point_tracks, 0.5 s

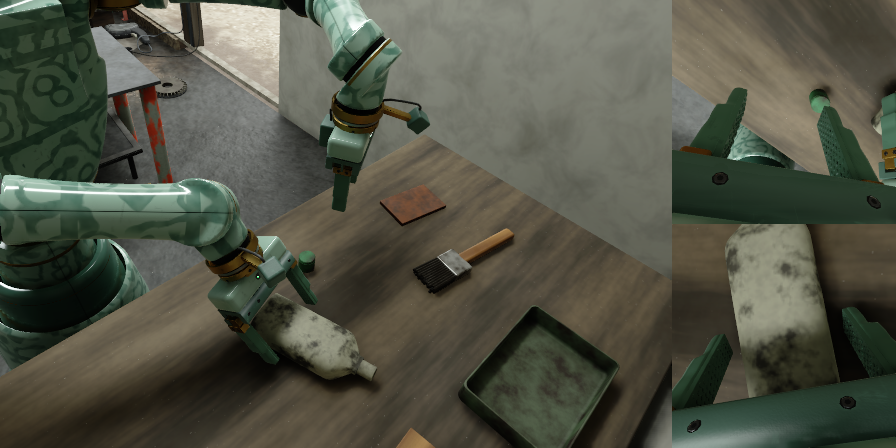R -65 141 662, 45 74 50, -48 67 -57, 93. L 14 -54 725, -10 71 70, -26 66 -70, 60. Camera 604, 10 -70 -70
0: (241.7, 263.7, 0.602)
1: (308.9, 293.4, 0.694)
2: (265.6, 357.2, 0.629)
10: (354.4, 120.6, 0.641)
11: (337.6, 204.2, 0.697)
12: (350.5, 172.2, 0.754)

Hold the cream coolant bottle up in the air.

0: (245.4, 268.2, 0.606)
1: (311.9, 297.1, 0.697)
2: (269.4, 361.0, 0.633)
10: (354.3, 120.4, 0.641)
11: (337.6, 203.9, 0.697)
12: (350.4, 172.0, 0.754)
